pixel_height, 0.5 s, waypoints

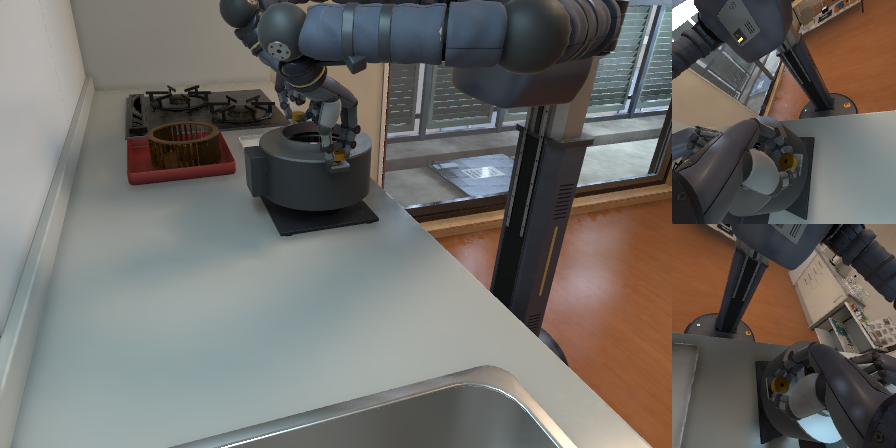R -74 294 1029, 0 100 1, 97 0 -25, 19, tips 15 30 124, 24 65 125, 6 63 125, -10 43 56, -22 42 51. L 5 293 807, 0 100 1, -57 1 -82, 19, tips 15 -30 124, 24 -64 125, 6 -63 125, -10 -43 56, -22 -42 51. Base. Camera 454, 1 47 88, 100 -2 0

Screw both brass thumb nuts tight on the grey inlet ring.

R297112161499611500485t503520494i498490497m500492497r500500500l501499501 L336150162499611500486t501482494i498510497m500507497r500500500l501501500 B500500500
